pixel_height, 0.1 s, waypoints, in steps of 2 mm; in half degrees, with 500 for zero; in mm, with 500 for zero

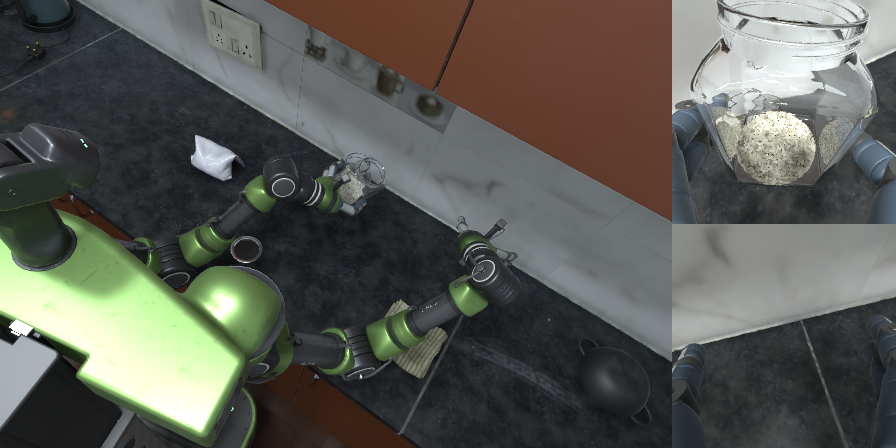R 498 858 575, 57 58 59, 72 0 -69, 126, tips 0 -75 146, 12 74 147, -12 74 147. L 179 883 721, 64 41 65, 54 36 -76, 85, tips 0 50 145, 12 -53 147, -12 -53 147. Camera 1942, 13 82 56, 99 -15 0

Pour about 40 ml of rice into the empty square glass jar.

R484239541t500500500i500500500m500500500 L330156538520485518485t500465494i500531497m500530497
